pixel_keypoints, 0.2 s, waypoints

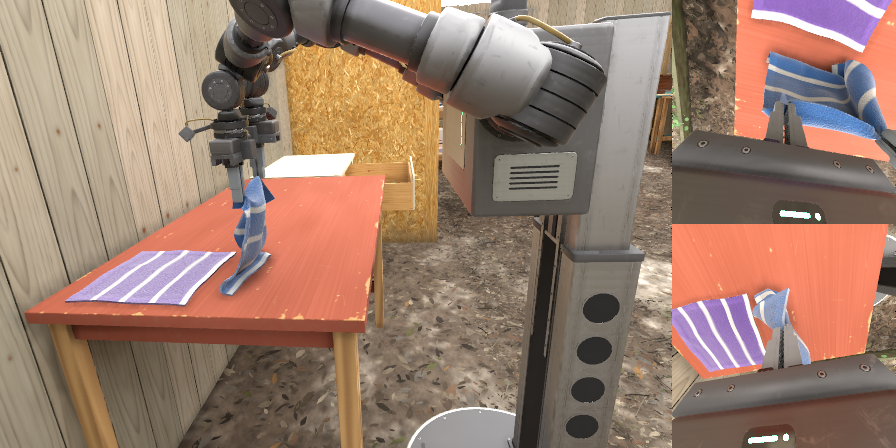R -185 -122 980, 6 95 31, 99 -1 -15, 3. L -203 -59 852, 6 95 31, 13 -32 94, 4. Base. Camera 1207, -6 -95 -32

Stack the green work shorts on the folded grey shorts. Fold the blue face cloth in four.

R430359503432436502438436503 L409384503417469499415473506 B500500500
